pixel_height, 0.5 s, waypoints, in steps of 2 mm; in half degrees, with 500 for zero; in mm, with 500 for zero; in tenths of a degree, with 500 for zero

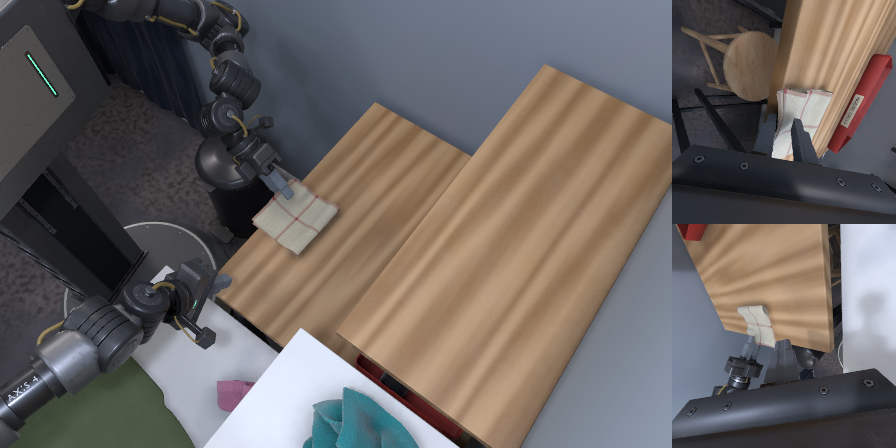R -231 933 378, 41 74 53, -45 67 -59, 0. L -141 1023 619, 55 72 -42, 57 -70 -43, 22. Base. Camera 1842, -2 88 47, 100 3 0

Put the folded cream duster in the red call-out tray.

R223280455 L283192409500500500491 B500500500
